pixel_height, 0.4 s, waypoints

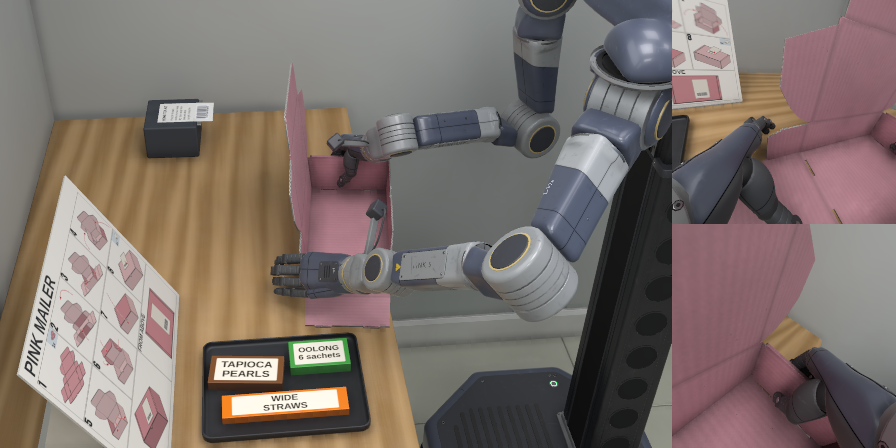R 17 1053 1524, -24 97 9, -30 -17 94, 3, tips 17 40 123, 22 60 125, 4 54 125, -12 49 120, -27 55 110. L -10 1047 1238, 6 70 71, 100 0 -9, 96, tips 15 36 106, 21 -130 107, 4 -130 108, -12 -131 104, -31 -124 84. Base. Camera 1080, 0 61 79, 100 -1 0

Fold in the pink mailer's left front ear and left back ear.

R340180023500500499497t491522490i498483493m501489494r500497499l500500500 L330272032500502500499t501500500i500501500m500500500r500500501l500499499 B500500500
